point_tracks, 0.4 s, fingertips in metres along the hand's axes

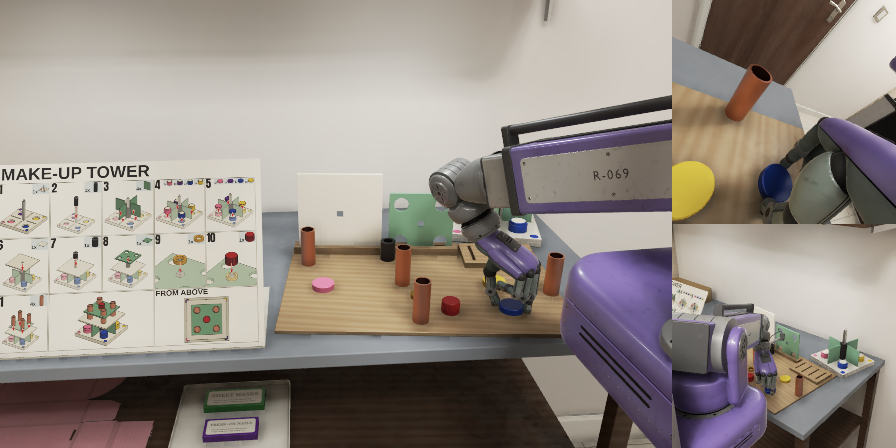R 300 133 990, 1 92 39, 87 19 -46, 19, tips 15 21 122, 15 74 123, 6 36 87, -9 31 78, -18 32 70. Base. Camera 538, -1 -92 -39
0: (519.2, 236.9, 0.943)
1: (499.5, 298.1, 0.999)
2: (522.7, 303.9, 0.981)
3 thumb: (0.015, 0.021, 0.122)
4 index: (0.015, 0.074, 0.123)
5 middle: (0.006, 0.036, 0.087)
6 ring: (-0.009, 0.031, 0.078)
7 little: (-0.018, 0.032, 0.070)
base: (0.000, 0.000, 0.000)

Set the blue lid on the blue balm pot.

0: (519.1, 237.0, 0.943)
1: (504.5, 299.4, 0.995)
2: (517.5, 302.6, 0.985)
3 thumb: (0.016, 0.037, 0.118)
4 index: (0.017, 0.057, 0.121)
5 middle: (0.006, 0.034, 0.083)
6 ring: (-0.009, 0.030, 0.074)
7 little: (-0.016, 0.031, 0.066)
